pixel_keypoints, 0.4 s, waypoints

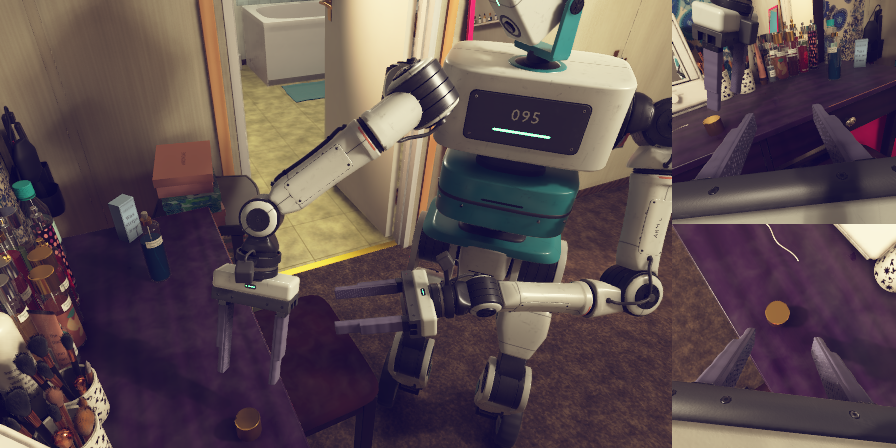R -143 238 775, -12 97 21, -97 -16 20, 77. L 10 159 876, -99 11 7, 0 -58 81, 77. Camera 739, 2 -81 -59

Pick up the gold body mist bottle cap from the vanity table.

R418634470440748473385728472 L564621508499604504500661505
